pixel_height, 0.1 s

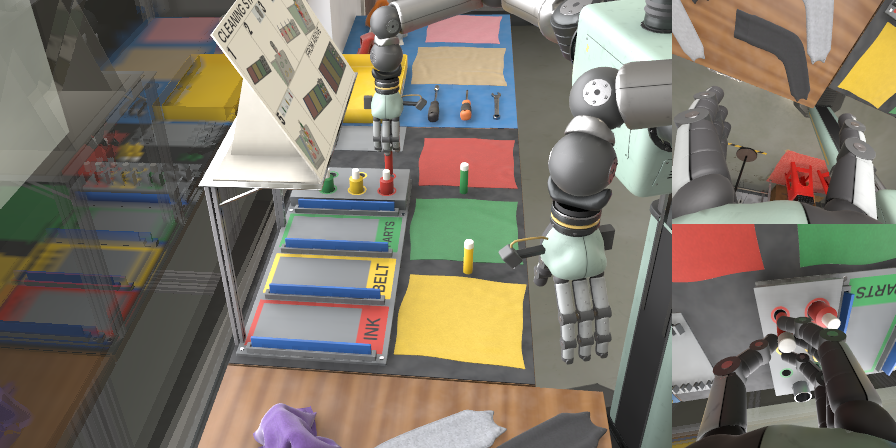R 68 971 1685, -1 99 -10, -16 -10 -98, 15, tips 0 -15 145, 23 1 145, 0 18 148, -23 2 145. L 259 721 779, 0 100 0, -17 0 99, 126, tips 0 76 145, 23 -74 147, 0 -74 147, -23 -74 147. Base. Camera 1097, -4 58 81, 100 7 0

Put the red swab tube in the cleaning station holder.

R387146123501500500485t500508497i500500500m500487496r500500500 L561310376 B500500500
